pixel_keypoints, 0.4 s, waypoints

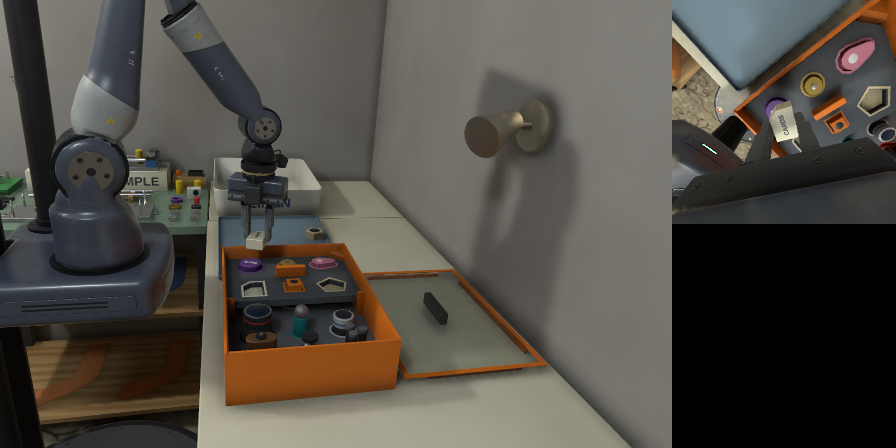R -161 20 999, -8 93 36, 99 11 -9, 33. Base. Camera 533, 7 -93 -36

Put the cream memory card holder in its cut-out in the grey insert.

R420462431408551427430550440 B500500500
